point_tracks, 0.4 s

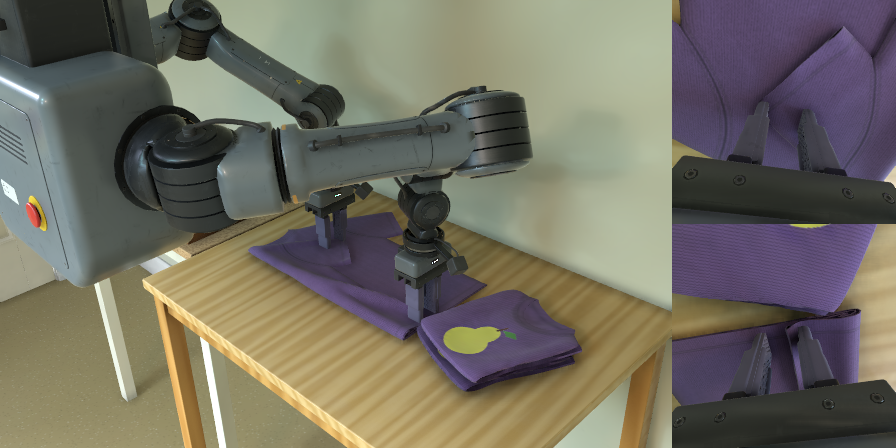R 153 149 1301, 5 88 47, -73 36 -58, 30. L -7 29 1543, 5 88 48, -73 36 -58, 32. Base. Camera 777, -5 -88 -47
0: (422.6, 248.7, 1.245)
1: (431.8, 301.8, 1.316)
2: (412.8, 313.9, 1.287)
10: (328.1, 184.7, 1.486)
11: (322.1, 241.4, 1.528)
12: (340.7, 232.1, 1.558)
base: (0.000, 0.000, 0.000)

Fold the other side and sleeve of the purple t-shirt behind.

0: (430.4, 244.1, 1.257)
1: (439.2, 296.8, 1.328)
2: (420.5, 308.8, 1.299)
10: (340.6, 178.9, 1.506)
11: (334.4, 235.0, 1.548)
12: (352.4, 225.9, 1.579)
